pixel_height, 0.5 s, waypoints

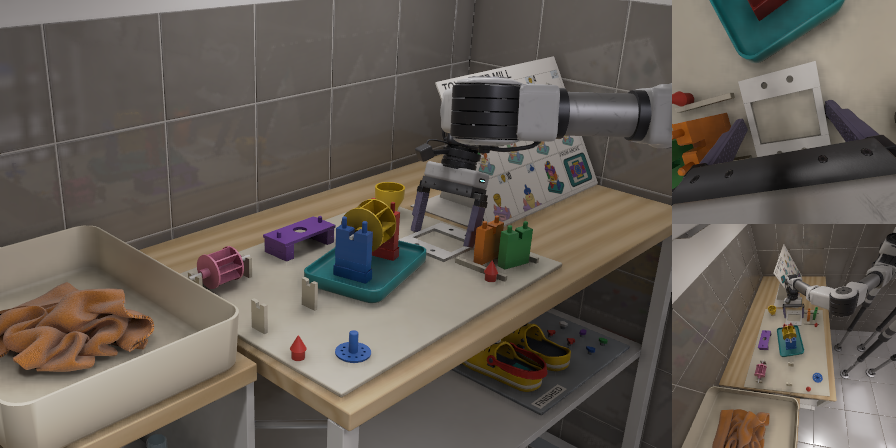R 207 563 1322, -20 93 -30, -70 8 71, 110. Base. Camera 590, 1 38 92, 100 -2 0

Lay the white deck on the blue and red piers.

R443234023506500506500 B500500500
